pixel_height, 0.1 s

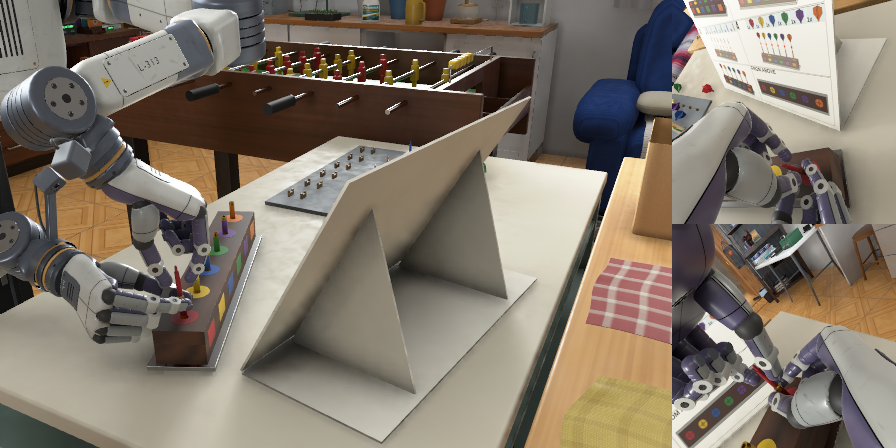R -183 375 645, 95 27 18, 19 0 -98, 0, tips 15 37 124, 17 54 125, 6 44 67, -10 41 59, -22 40 53. L -182 340 647, 0 100 -1, -94 0 -34, 4, tips 15 -33 125, 16 -60 125, 6 -43 74, -10 -40 66, -21 -39 60. Base. Camera 448, 0 40 92, 100 0 0

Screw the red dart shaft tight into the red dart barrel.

R179301073500500500500t500505498i501495499m500500500r500500500l500500500 L176272109501458500500t500501500i500500500m500500500l500500500 B500500500
